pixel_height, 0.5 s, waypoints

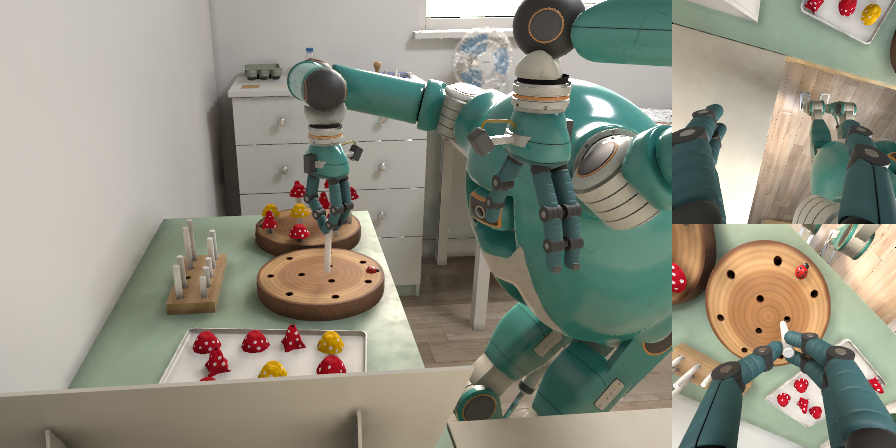R -22 380 962, 0 100 0, 71 0 -71, 0, tips 0 -9 145, 12 9 147, -12 8 147. L 221 265 631, 0 100 0, -27 0 96, 126, tips 0 75 145, 12 -74 147, -12 -74 147. Base. Camera 528, -1 37 93, 100 1 0

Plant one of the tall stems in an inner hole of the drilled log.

R329228136498500497499t500504498i500496499m500498499 B500500500
